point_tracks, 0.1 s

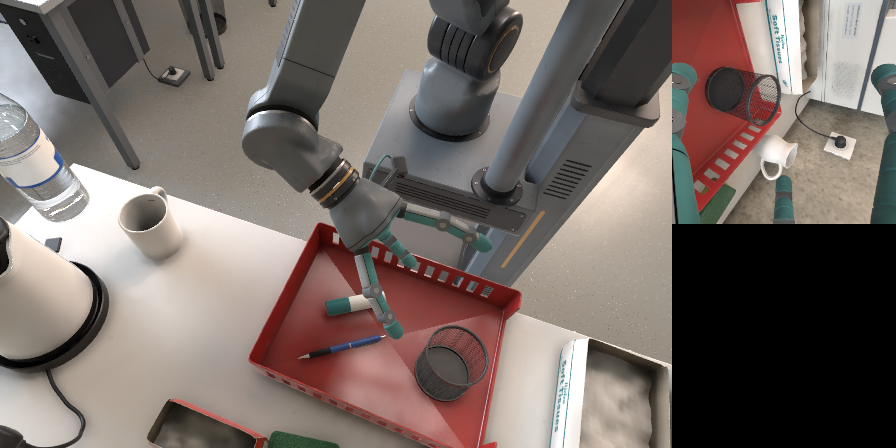R 113 65 534, 70 69 19, 11 16 -98, 142, tips 0 -82 147, 71 41 147, -71 41 146. Camera 663, 2 -55 -83
0: (359.3, 208.7, 0.512)
1: (407.4, 258.9, 0.614)
2: (448.7, 296.0, 0.455)
3: (0.000, -0.082, 0.147)
4: (0.071, 0.041, 0.147)
5: (-0.071, 0.041, 0.146)

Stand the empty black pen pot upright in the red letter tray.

done
